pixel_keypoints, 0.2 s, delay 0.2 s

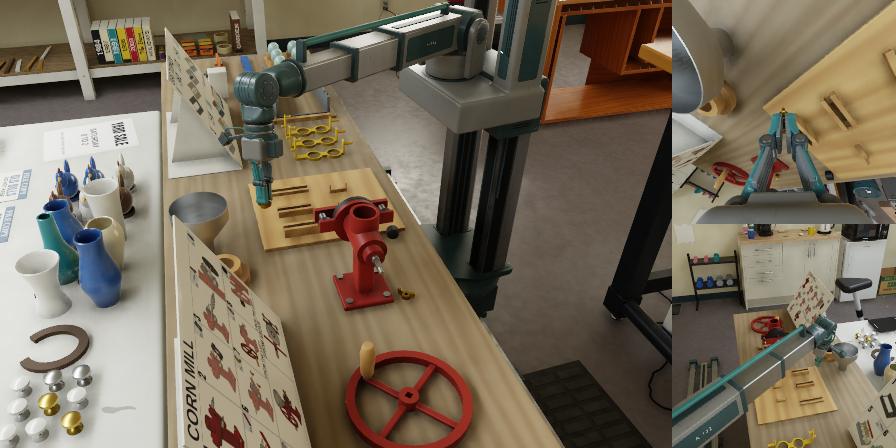R -156 -60 1278, 3 94 34, 45 -31 83, 3. Base. Camera 771, -1 -82 -58

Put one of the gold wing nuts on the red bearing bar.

R443377536446451478450455475
